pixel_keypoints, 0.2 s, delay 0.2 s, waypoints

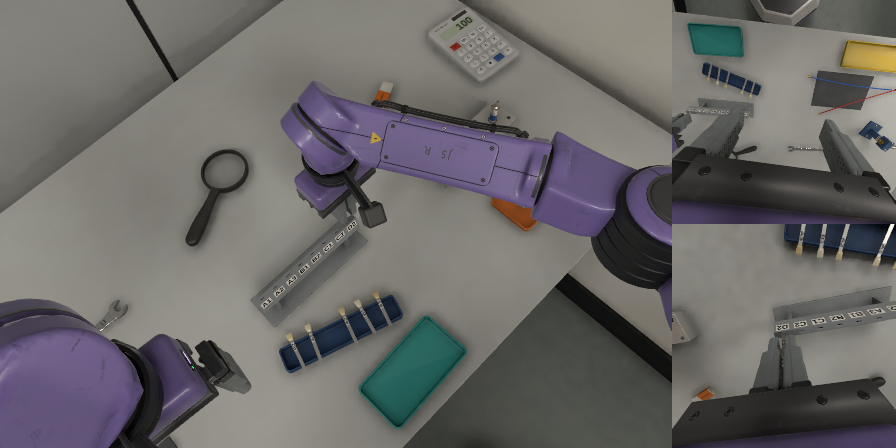R 10 -22 742, 11 41 91, -73 66 -21, 8. L -129 166 446, 10 40 91, -78 60 -18, 94. Camera 770, -11 -40 -91

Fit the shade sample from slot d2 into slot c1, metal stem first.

R497414499512470499500485500 L284768499
